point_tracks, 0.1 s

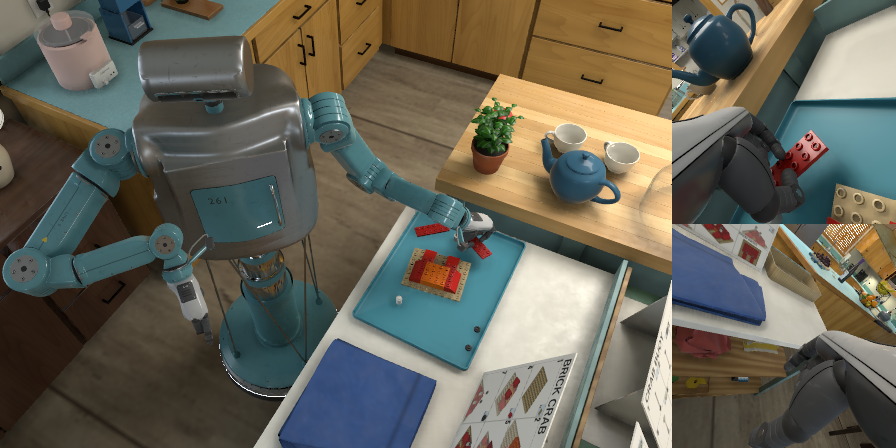R -302 229 1309, 6 62 78, 34 72 -60, 54, tips 15 0 124, 16 95 125, 6 43 74. L 382 54 1552, 8 61 79, -89 40 -22, 8, tips 18 -31 106, 18 -62 108, 6 -45 64. Base. Camera 2130, -6 -62 -78
0: (190.7, 294.7, 1.216)
1: (200.9, 309.0, 1.332)
2: (207.5, 335.6, 1.287)
3: (0.015, 0.000, 0.124)
4: (0.016, 0.095, 0.125)
5: (0.006, 0.043, 0.074)
10: (479.9, 215.6, 1.457)
11: (470.4, 244.8, 1.549)
12: (478.9, 240.7, 1.555)
13: (0.018, -0.031, 0.106)
14: (0.018, -0.062, 0.108)
15: (0.006, -0.045, 0.064)
base: (0.000, 0.000, 0.000)

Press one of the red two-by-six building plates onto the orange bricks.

0: (190.9, 294.7, 1.216)
1: (201.0, 308.9, 1.332)
2: (207.7, 335.7, 1.287)
3: (0.015, -0.001, 0.124)
10: (475.0, 218.7, 1.451)
11: (466.5, 247.0, 1.544)
12: (473.6, 245.6, 1.545)
13: (0.018, -0.037, 0.103)
14: (0.019, -0.055, 0.105)
15: (0.006, -0.045, 0.063)
